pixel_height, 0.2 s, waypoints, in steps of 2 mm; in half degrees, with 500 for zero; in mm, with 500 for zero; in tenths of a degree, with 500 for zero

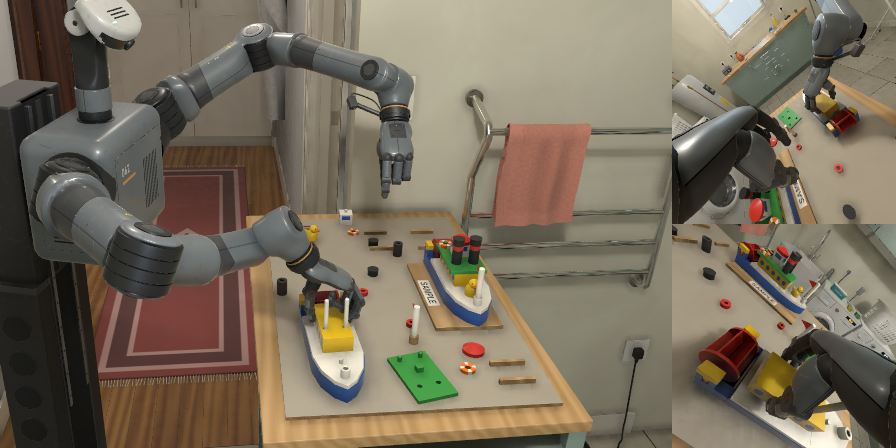R 20 765 1217, -1 100 -2, 98 1 20, 53, tips 17 12 124, 27 82 125, 6 81 125, -14 43 56. L 132 581 1434, -2 100 -1, -13 0 99, 19, tips 16 -22 124, 26 -71 125, 6 -44 75, -13 -40 66. Base. Camera 1711, 2 42 91, 100 -4 0

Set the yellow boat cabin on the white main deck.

R329313473500501500504t500498500i500502500m500502500r500500500 L386185565500500500501t500501500i500500500m500500500r500500500
